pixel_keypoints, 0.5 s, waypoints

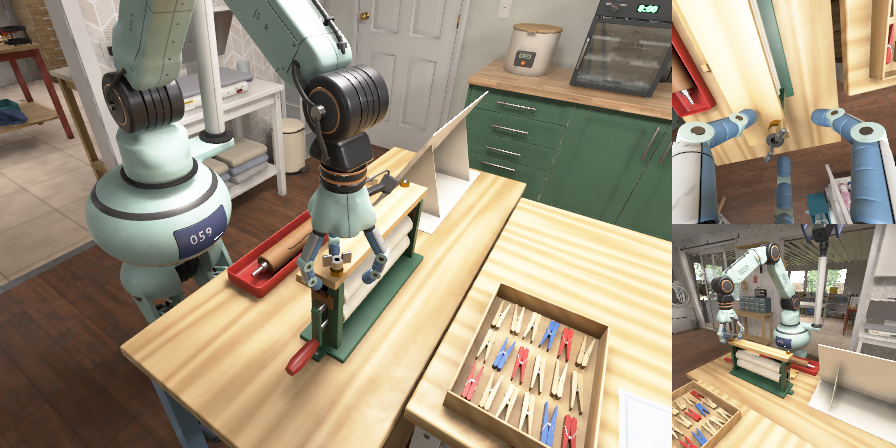R 6 67 575, -2 81 59, 18 58 -79, 71, tips 0 -43 146, 37 22 146, -38 22 146. Base. Camera 598, 2 -81 -58

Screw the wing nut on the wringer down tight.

R523480431511551446526621431t500500500i500500500m500500500 B500500500
